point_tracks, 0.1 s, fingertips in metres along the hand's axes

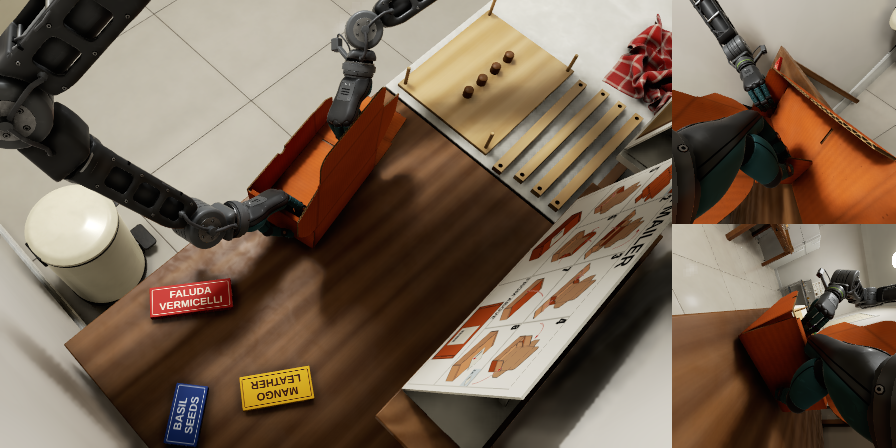R -87 9 1155, 53 52 67, 49 -83 26, 3, tips 15 38 122, 18 55 124, 4 57 123, -13 57 122. L 38 -169 1226, 30 68 67, 59 -68 43, 0, tips 16 -37 123, 20 -49 124, 6 -51 125, -12 -53 120. Base. Camera 1079, 5 -43 -90
0: (252.4, 193.7, 1.075)
1: (287.5, 232.8, 1.152)
2: (293.6, 222.7, 1.159)
3 thumb: (0.015, 0.038, 0.122)
4 index: (0.018, 0.055, 0.124)
5 middle: (0.004, 0.057, 0.123)
6 ring: (-0.013, 0.057, 0.122)
10: (336.1, 93.2, 1.146)
11: (356.2, 138.1, 1.231)
12: (350.6, 144.1, 1.222)
13 thumb: (0.016, -0.037, 0.123)
14 index: (0.020, -0.049, 0.124)
15 middle: (0.006, -0.051, 0.125)
16 ring: (-0.012, -0.053, 0.120)
base: (0.000, 0.000, 0.000)

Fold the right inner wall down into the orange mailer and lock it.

0: (251.5, 194.6, 1.075)
1: (288.0, 232.5, 1.152)
2: (293.1, 223.8, 1.157)
3 thumb: (0.019, 0.070, 0.105)
4 index: (0.020, 0.038, 0.116)
5 middle: (0.004, 0.047, 0.118)
6 ring: (-0.012, 0.049, 0.118)
10: (336.7, 94.1, 1.148)
11: (356.8, 138.8, 1.233)
12: (351.3, 144.8, 1.224)
13 thumb: (0.018, -0.063, 0.112)
14 index: (0.020, -0.034, 0.116)
15 middle: (0.005, -0.042, 0.120)
16 ring: (-0.012, -0.050, 0.119)
